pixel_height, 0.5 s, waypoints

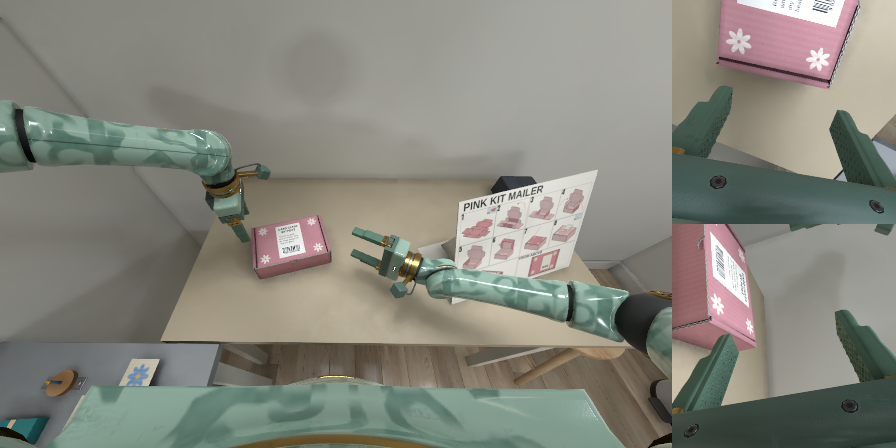R 53 476 311, -88 5 48, -2 -100 6, 80. L -233 448 354, 1 100 0, 26 0 -97, 80. Base. Head 0 52. Camera 637, 0 79 62, 100 0 0

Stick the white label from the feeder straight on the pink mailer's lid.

done
